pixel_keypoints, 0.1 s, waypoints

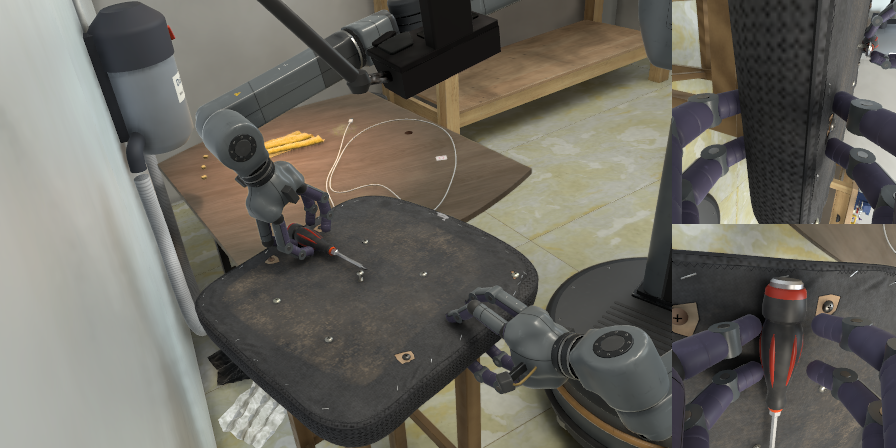R -54 21 1176, 42 59 69, 54 -77 33, 39, tips 22 -27 174, 22 32 175, -22 29 175, -22 -28 175. L 220 177 979, -49 2 87, -38 -90 -20, 63, tips 22 46 175, 22 -37 175, -22 -36 175, -22 45 175. Camera 873, -14 -83 -54

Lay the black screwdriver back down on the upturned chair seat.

R441455500459538497481493502t499486502i500503500m500506500r500493500 L692681501628637504643694499t500469492i500542484m500543482r500451485
